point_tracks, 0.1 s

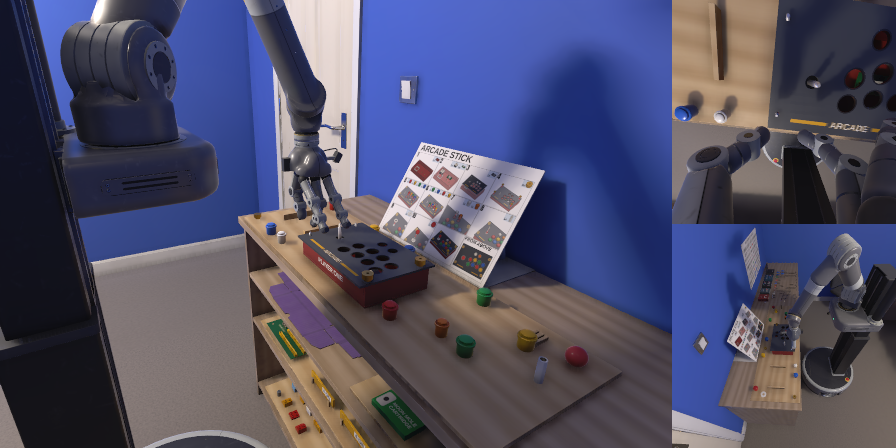R -70 -23 1007, -1 93 36, 56 30 -77, 37, tips 0 -31 176, 30 123 158, 0 29 178, -30 124 157. Base. Camera 477, 1 -93 -36
0: (306.2, 167.2, 0.964)
1: (301.6, 210.9, 1.029)
2: (312.9, 217.3, 0.985)
3: (0.000, -0.031, 0.176)
4: (0.030, 0.123, 0.158)
5: (0.000, 0.029, 0.178)
6: (-0.030, 0.124, 0.157)
base: (0.000, 0.000, 0.000)

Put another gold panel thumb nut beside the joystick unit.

0: (295.7, 162.6, 1.007)
1: (288.8, 205.6, 1.066)
2: (305.5, 209.7, 1.036)
4: (0.030, 0.125, 0.157)
5: (0.000, 0.028, 0.178)
